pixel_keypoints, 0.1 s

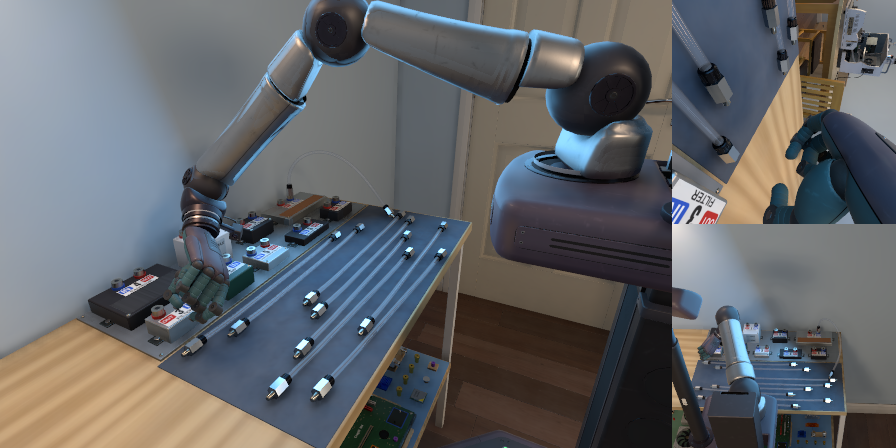R -239 143 624, -49 83 -25, 79 30 -54, 16, tips 17 25 106, 17 69 108, 6 43 74, -10 40 66, -22 39 59. Base. Camera 451, -3 -91 -40

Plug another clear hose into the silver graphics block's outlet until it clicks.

R391552491339637515350656502t500499500i500501501m500500500r500500500l500500500
